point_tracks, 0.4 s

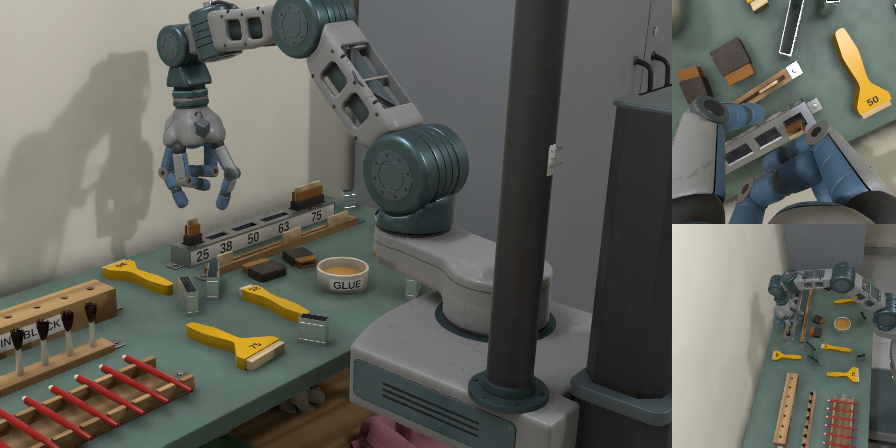R -232 -43 1646, 7 97 24, -89 -6 46, 61, tips 0 -41 157, -15 0 128, 0 39 158, 23 0 97. Base. Camera 615, 2 -95 -33
0: (192.8, 128.5, 1.617)
1: (219.5, 199.0, 1.627)
2: (180.7, 197.0, 1.665)
3: (0.000, -0.041, 0.157)
4: (-0.015, 0.000, 0.128)
5: (0.000, 0.039, 0.158)
6: (0.023, 0.000, 0.097)
base: (0.000, 0.000, 0.000)

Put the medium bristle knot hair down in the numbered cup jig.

0: (214.2, 134.0, 1.615)
1: (251.4, 199.3, 1.635)
2: (204.1, 208.5, 1.624)
3: (0.000, -0.042, 0.157)
4: (-0.018, 0.000, 0.125)
6: (0.024, 0.000, 0.098)
